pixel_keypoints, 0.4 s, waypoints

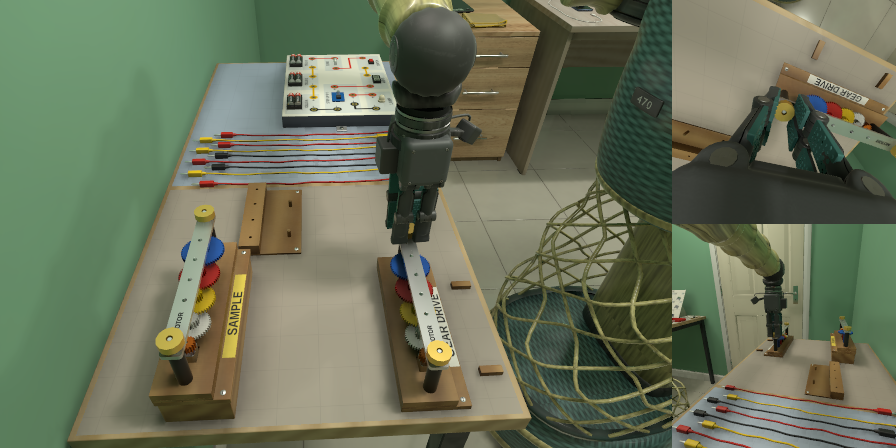R 98 -1 611, 0 76 65, 13 64 -76, 22. Camera 499, 1 -76 -65

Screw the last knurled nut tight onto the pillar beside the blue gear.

R581383499573485494567508504
